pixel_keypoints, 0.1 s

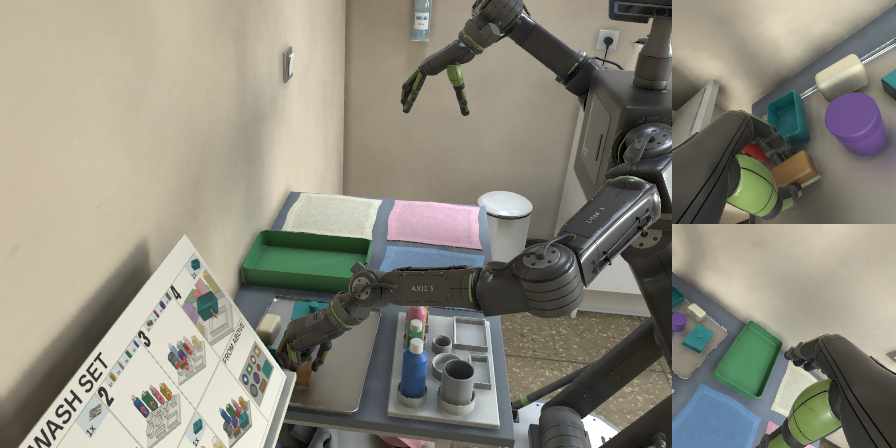R 203 -235 1248, -1 88 47, -99 -9 15, 96, tips 15 -12 123, 21 106 124, 4 106 125, -13 107 122, -28 104 102. L -60 265 1161, -10 87 47, 99 10 2, 23, tips 15 -27 124, 23 -65 125, 6 -66 125, -10 -40 60, -21 -40 54. Base. Camera 818, 1 -88 -47

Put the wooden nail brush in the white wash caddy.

R603237500 L472625498475703498460701498t501486497i499508498m500506498r500500499l500499498 B500500500
